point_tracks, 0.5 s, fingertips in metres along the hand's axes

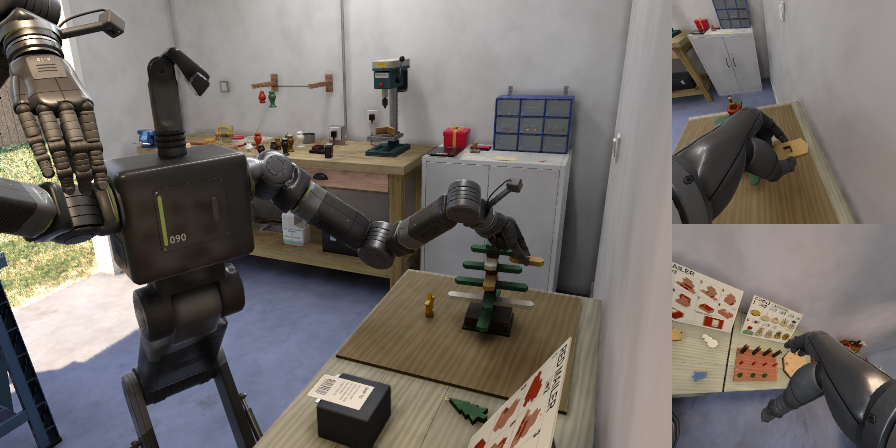R -303 -62 629, 4 94 33, 60 25 -76, 96, tips 15 -12 123, 21 106 124, 4 106 125, -13 107 122, -28 104 102. L 426 73 1182, 57 82 5, -38 32 -87, 13, tips 15 -27 124, 15 -65 125, 7 -45 63, -10 -42 57, -22 -41 51. Base. Camera 739, -4 -94 -33
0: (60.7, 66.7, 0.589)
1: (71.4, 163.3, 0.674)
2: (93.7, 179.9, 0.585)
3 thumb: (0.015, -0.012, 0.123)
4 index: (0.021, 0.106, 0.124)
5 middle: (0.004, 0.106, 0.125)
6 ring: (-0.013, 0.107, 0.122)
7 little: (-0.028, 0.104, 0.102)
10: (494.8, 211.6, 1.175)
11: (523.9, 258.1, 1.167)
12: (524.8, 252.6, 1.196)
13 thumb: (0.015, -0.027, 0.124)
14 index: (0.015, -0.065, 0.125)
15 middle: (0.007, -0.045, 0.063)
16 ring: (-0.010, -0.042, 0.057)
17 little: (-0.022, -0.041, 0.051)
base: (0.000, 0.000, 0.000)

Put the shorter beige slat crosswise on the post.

0: (61.0, 66.5, 0.590)
1: (71.6, 163.1, 0.674)
2: (94.0, 179.5, 0.585)
10: (477.7, 175.8, 1.265)
11: (505.3, 218.1, 1.255)
12: (507.0, 215.6, 1.272)
13 thumb: (0.015, -0.033, 0.123)
14 index: (0.016, -0.059, 0.123)
16 ring: (-0.010, -0.043, 0.056)
17 little: (-0.021, -0.041, 0.051)
